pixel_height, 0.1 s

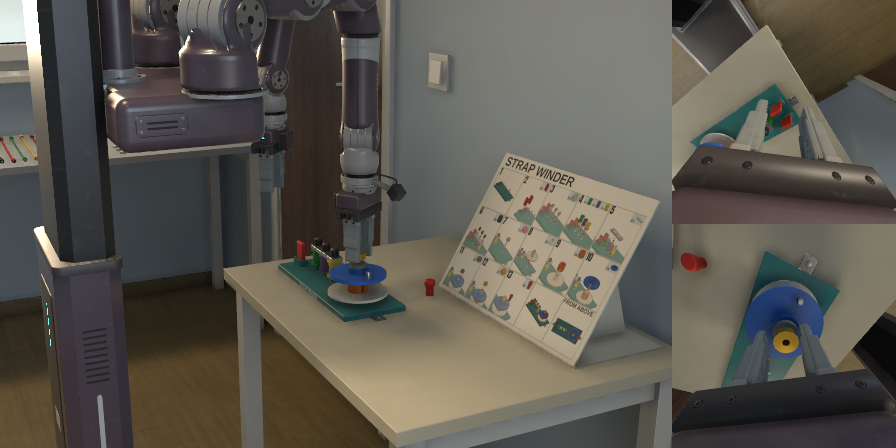R 42 538 1642, 0 100 -1, -49 -1 -87, 39. L -137 460 1870, 0 100 -1, 34 1 94, 41. Base. Camera 629, 0 28 96, 100 0 0

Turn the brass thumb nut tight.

R358251092501443500500 L271183169 B500500500
